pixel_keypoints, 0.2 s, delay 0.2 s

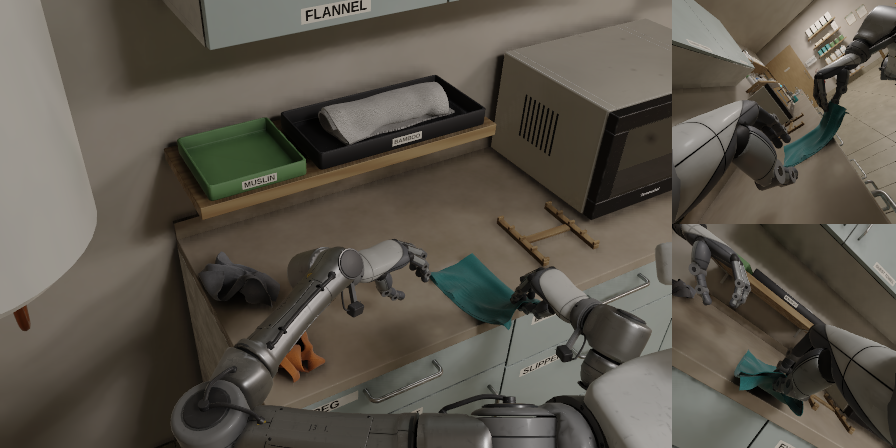R 357 148 1330, -28 29 92, -36 -91 18, 0, tips 17 40 135, 25 55 136, 5 53 136, -12 52 132. L 143 116 1320, 46 50 73, -71 70 -3, 40, tips 14 -23 134, 25 -78 135, 7 -79 136, -11 -79 131. Base. Camera 996, -1 -80 -61

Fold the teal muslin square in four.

R717565489691612483683594487t502521492i497488495m500492496r500500500 L548545500563603500583574500t500499500i500500500m500500500r500500500 B500500500
